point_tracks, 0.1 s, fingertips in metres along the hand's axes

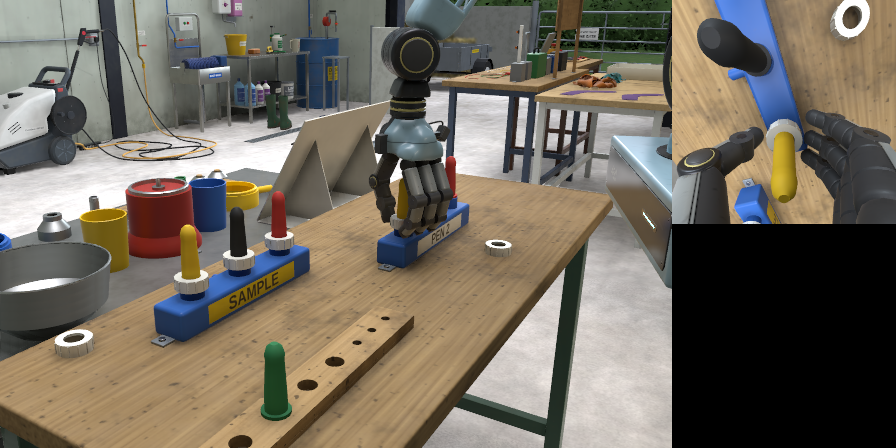R 119 -13 1142, 0 95 32, 60 25 -76, 54, tips 0 -40 175, 30 37 178, 0 37 178, -30 36 178. Base. Camera 425, 0 -95 -31
0: (405.3, 148.2, 1.104)
1: (388.7, 210.6, 1.170)
2: (417.4, 220.9, 1.114)
3 thumb: (0.000, -0.040, 0.175)
4 index: (0.030, 0.037, 0.178)
5 middle: (0.000, 0.037, 0.178)
6 ring: (-0.030, 0.036, 0.178)
base: (0.000, 0.000, 0.000)

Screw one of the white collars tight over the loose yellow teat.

0: (405.4, 148.1, 1.104)
1: (384.1, 212.3, 1.160)
2: (422.1, 219.1, 1.124)
3 thumb: (0.000, -0.039, 0.175)
5 middle: (0.000, 0.038, 0.178)
